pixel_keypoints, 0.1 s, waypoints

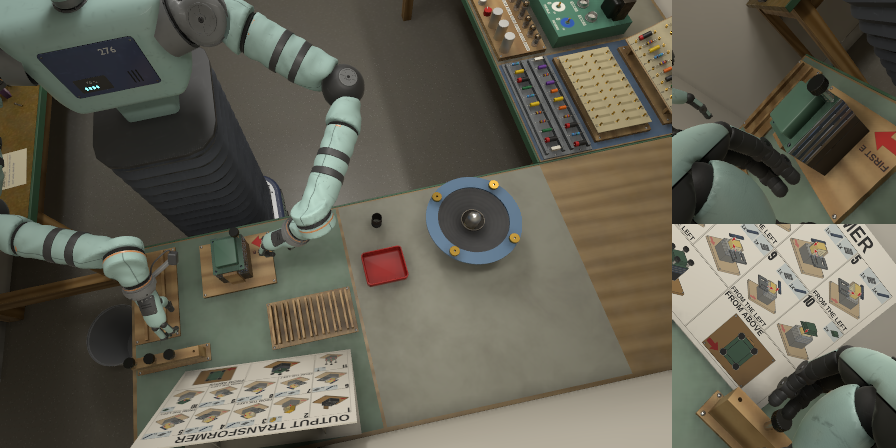R -375 216 953, 6 36 93, 20 91 -36, 33, tips 13 17 104, 20 62 106, 5 62 106. L -131 60 997, 6 37 93, 98 -21 2, 30, tips 13 -18 104, 20 -60 105, 5 -61 105. Base. Camera 1097, -7 -37 -93

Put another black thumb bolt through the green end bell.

R303658494328648496329687493t499500500i500500500m500500500 L434510500454534500435539500t500500500i500500500m500500500 B500499500
